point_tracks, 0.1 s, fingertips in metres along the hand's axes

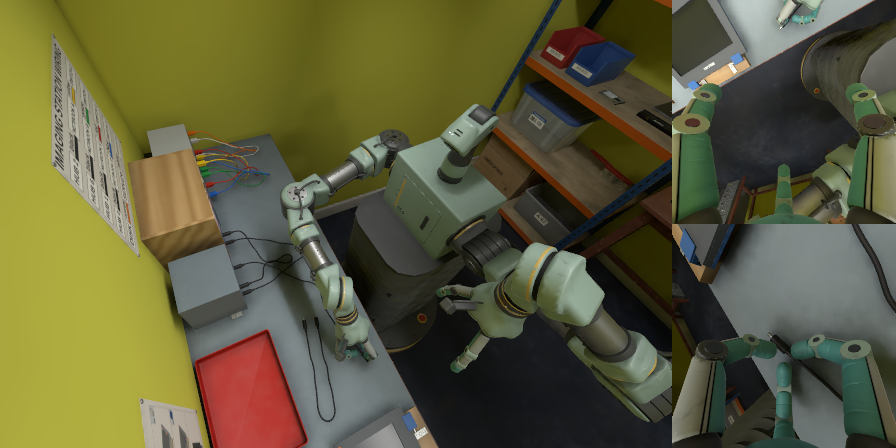R 74 359 852, 30 82 49, -61 -23 76, 19, tips 0 -18 133, 15 9 132, -15 9 132. L 263 204 604, -9 56 82, -50 -74 45, 142, tips 0 82 147, 71 -41 147, -71 -41 147. Base. Camera 1714, 9 -56 -82
0: (349.7, 323.5, 0.794)
1: (366.5, 355.8, 0.837)
2: (357.0, 348.2, 0.867)
3 thumb: (0.000, -0.018, 0.133)
4 index: (0.015, 0.009, 0.132)
5 middle: (-0.015, 0.009, 0.132)
10: (500.6, 305.7, 0.506)
11: (441.4, 291.7, 0.641)
12: (498.5, 365.5, 0.567)
13 thumb: (0.000, 0.082, 0.147)
14 index: (0.071, -0.041, 0.147)
15 middle: (-0.071, -0.041, 0.147)
base: (0.000, 0.000, 0.000)

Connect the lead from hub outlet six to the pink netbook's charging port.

0: (349.7, 325.5, 0.805)
1: (366.2, 357.4, 0.849)
2: (356.8, 349.7, 0.878)
4 index: (0.015, 0.009, 0.133)
5 middle: (-0.016, 0.009, 0.132)
10: (500.4, 305.4, 0.506)
11: (441.3, 291.7, 0.641)
12: (498.4, 365.3, 0.567)
